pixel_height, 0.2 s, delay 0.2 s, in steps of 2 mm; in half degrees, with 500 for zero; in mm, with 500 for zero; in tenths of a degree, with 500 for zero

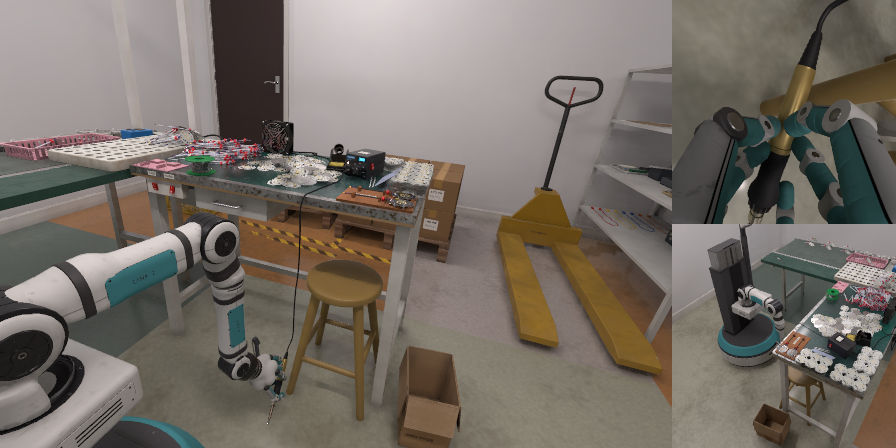R -139 927 833, 40 75 52, 75 6 -66, 45, tips 0 -18 147, 17 -10 142, 7 14 153, -33 47 146, -20 -5 147. Base. Camera 1047, 2 39 92, 100 -6 0

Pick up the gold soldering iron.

R275375056513492505485t500501500i500500501m496492497r499496500l506509496 B500500500
